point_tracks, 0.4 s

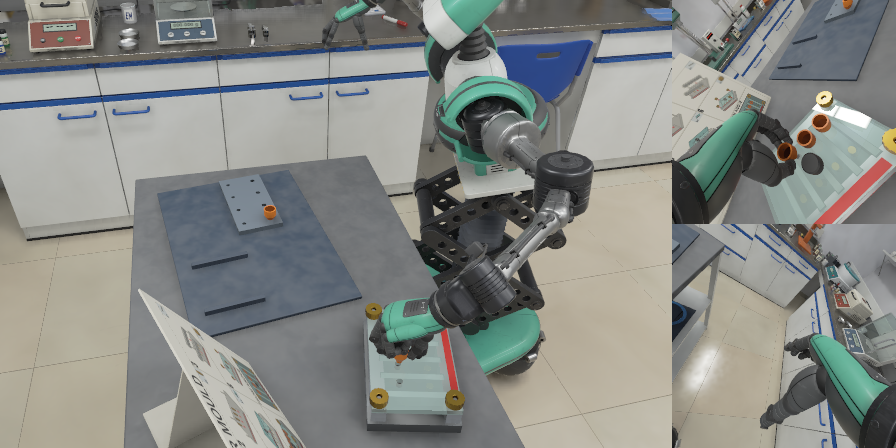R 30 -524 1716, -3 79 61, -100 -4 0, 96, tips 15 -12 123, 21 106 124, 4 106 125, -13 107 122, -28 104 102. L 106 207 961, -3 78 62, 96 19 -19, 19, tips 15 -29 124, 24 -64 125, 6 -63 125, -10 -41 58, -19 -36 58. Base. Camera 844, 3 -79 -61
0: (347.0, 3.2, 1.642)
1: (365.1, 45.6, 1.716)
2: (325.7, 44.2, 1.716)
3: (0.015, -0.012, 0.123)
4: (0.021, 0.106, 0.124)
5: (0.004, 0.106, 0.125)
6: (-0.013, 0.107, 0.122)
7: (-0.028, 0.104, 0.102)
10: (407.8, 297.8, 0.886)
11: (411.4, 351.7, 0.957)
12: (388.0, 346.2, 0.965)
13: (0.015, -0.029, 0.124)
14: (0.024, -0.064, 0.125)
15: (0.006, -0.063, 0.125)
16: (-0.010, -0.041, 0.058)
17: (-0.019, -0.036, 0.058)
base: (0.000, 0.000, 0.000)

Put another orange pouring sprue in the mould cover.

0: (347.0, 3.2, 1.642)
1: (365.1, 45.6, 1.715)
2: (325.7, 44.2, 1.716)
10: (408.1, 299.6, 0.888)
11: (406.3, 351.9, 0.961)
12: (392.0, 348.4, 0.965)
13: (0.017, -0.041, 0.121)
14: (0.022, -0.056, 0.123)
15: (0.006, -0.058, 0.123)
